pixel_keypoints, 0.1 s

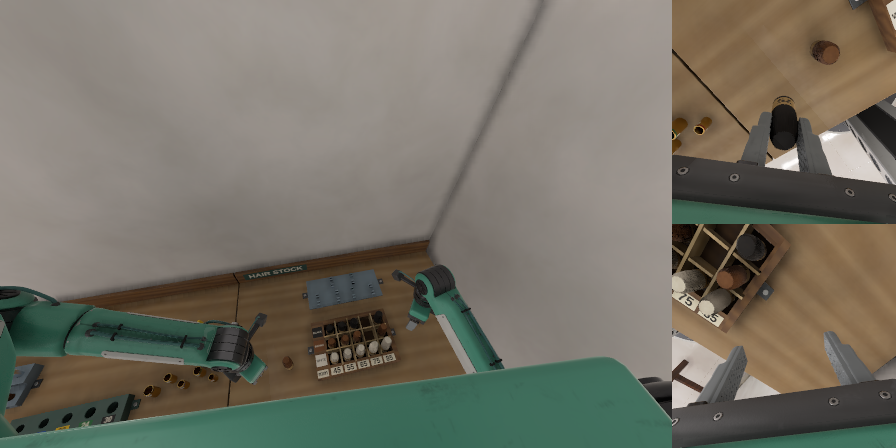R 248 286 724, 0 68 73, 48 -64 60, 80. L -230 404 637, 0 68 73, 83 40 -37, 26. Base. Head -6 47. Camera 882, 0 -68 -73

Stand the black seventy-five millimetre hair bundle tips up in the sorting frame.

R587607502572654501581613501 L430674507441697514436690498
